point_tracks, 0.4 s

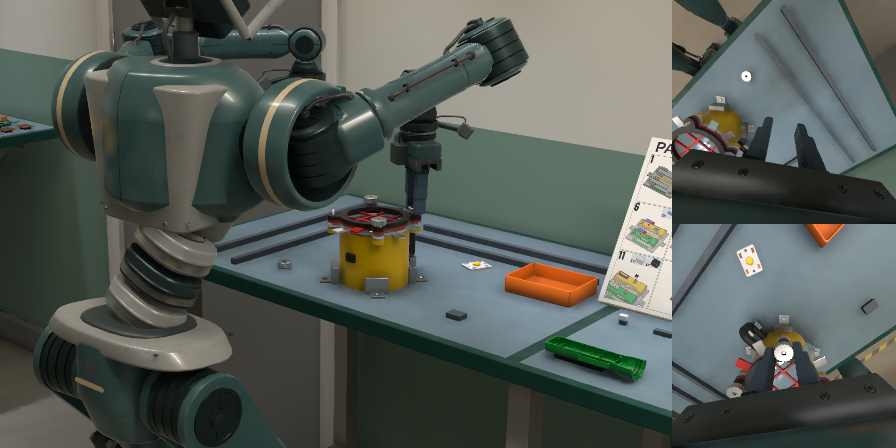R 140 -34 1975, -1 96 28, 31 27 -91, 25. L -55 -134 2120, -2 96 28, 8 -28 96, 31. Base. Camera 659, 1 -96 -28
0: (416.7, 137.1, 1.941)
1: (410.0, 200.7, 1.995)
2: (419.5, 207.1, 1.954)
10: (306.2, 89.1, 2.086)
11: (307.1, 149.0, 2.145)
12: (304.3, 155.1, 2.096)
base: (0.000, 0.000, 0.000)

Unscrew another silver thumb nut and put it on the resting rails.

0: (416.7, 137.6, 1.942)
1: (403.1, 203.4, 1.981)
2: (426.7, 205.3, 1.970)
10: (306.1, 89.1, 2.087)
11: (306.9, 149.1, 2.145)
12: (304.2, 155.1, 2.096)
